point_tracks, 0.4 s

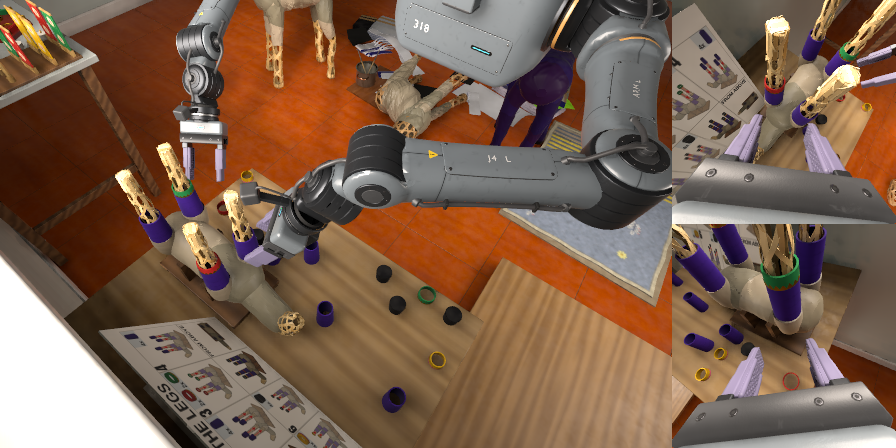R -306 -114 873, -5 98 18, -100 -5 -1, 60. L -130 31 643, -62 35 70, 17 -81 56, 59. Base. Camera 838, 3 -56 -83
0: (203.4, 121.6, 0.851)
1: (221.3, 175.3, 0.873)
2: (187.1, 173.6, 0.872)
10: (298.1, 215.9, 0.559)
11: (266.2, 222.6, 0.665)
12: (253.0, 261.2, 0.621)
base: (0.000, 0.000, 0.000)

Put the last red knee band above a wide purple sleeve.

0: (204.0, 133.7, 0.890)
1: (229.7, 181.0, 0.934)
2: (196.8, 184.7, 0.924)
10: (339.7, 185.8, 0.559)
11: (298.4, 198.8, 0.662)
12: (290.7, 236.4, 0.618)
